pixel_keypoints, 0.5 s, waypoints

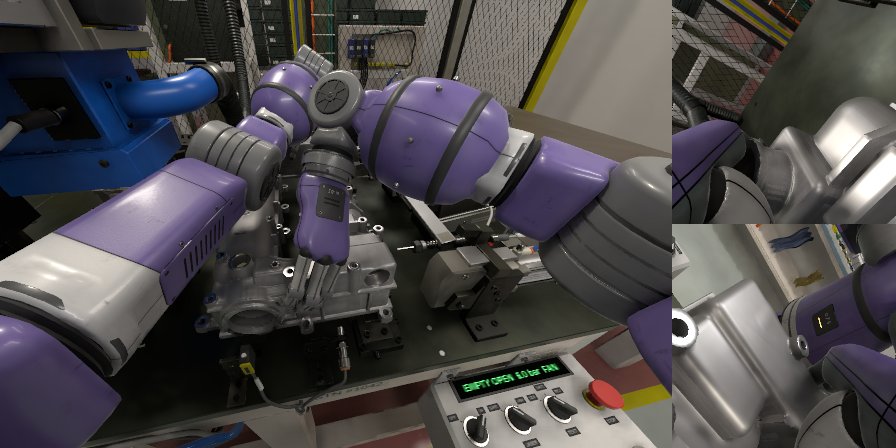R -45 74 320, -44 72 53, 20 66 -73, 33, tips 17 36 121, 22 84 126, 5 84 128, -13 84 121. L -123 -206 644, -35 80 49, 19 57 -80, 58, tips 17 -20 126, 21 -92 125, 5 -93 126, -12 -93 122. Base. Head 26 39. Camera 1278, 0 -78 -63

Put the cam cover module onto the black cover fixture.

R509478522468557500469590534t503530483i498459489m500473492r500492499 L469323487457396501456384483t501470492i499538495m499525496r500507500 B499500500 E502499
